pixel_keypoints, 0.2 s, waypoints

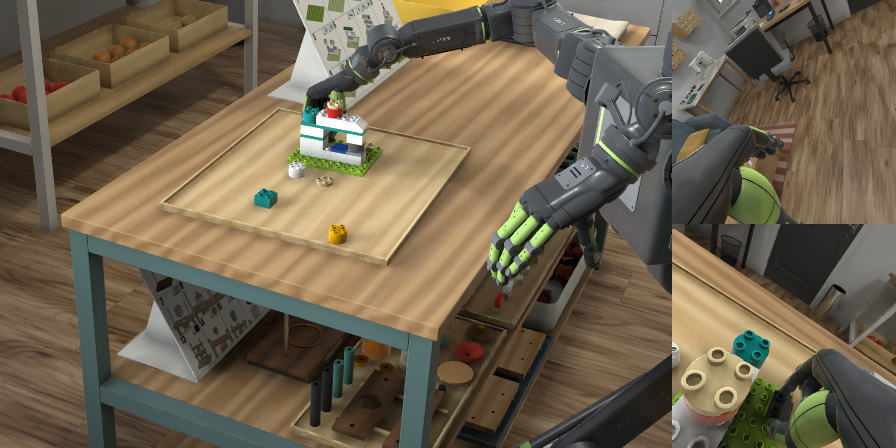R -30 -187 2138, -12 94 33, -94 -21 26, 14, tips 15 26 124, 15 67 125, 6 45 63, -10 43 56, -22 42 51. L 242 44 1215, -4 87 49, 98 -6 19, 96, tips 15 12 123, 21 -106 124, 4 -106 125, -13 -107 122, -28 -104 102. Base. Camera 912, 4 -87 -49

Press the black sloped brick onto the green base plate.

R491278500489365501481363500t500499500i500499500m500500500r500500500l500500500 L721417500 B500500500
